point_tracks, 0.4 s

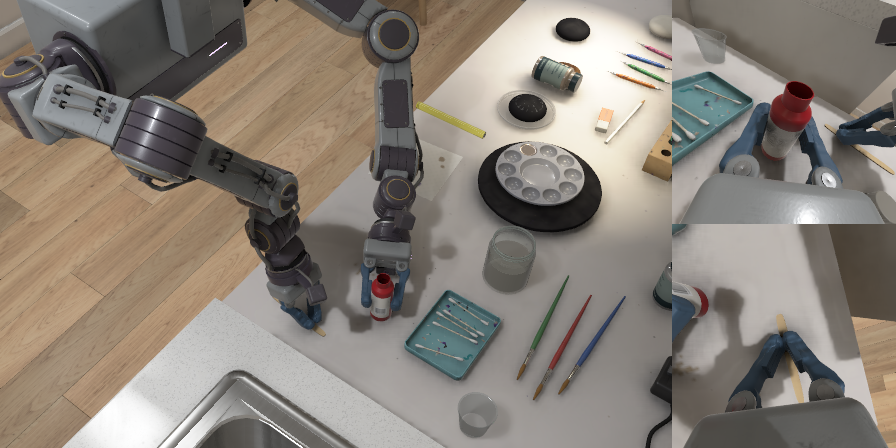R -40 145 1206, 28 80 54, -68 56 -48, 0. L 70 114 1193, -14 87 -47, -99 -11 10, 28. Base. Camera 1025, 0 -65 -76
0: (284.4, 256.7, 1.141)
1: (313.2, 312.7, 1.210)
2: (304.3, 320.7, 1.201)
10: (389.3, 229.3, 1.250)
11: (365.2, 296.1, 1.195)
12: (396.4, 299.8, 1.191)
base: (0.000, 0.000, 0.000)

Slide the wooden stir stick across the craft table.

0: (255.2, 238.2, 1.169)
1: (284.5, 293.8, 1.239)
2: (275.5, 301.5, 1.229)
10: (388.7, 229.0, 1.250)
11: (373.6, 296.9, 1.195)
12: (386.9, 298.4, 1.193)
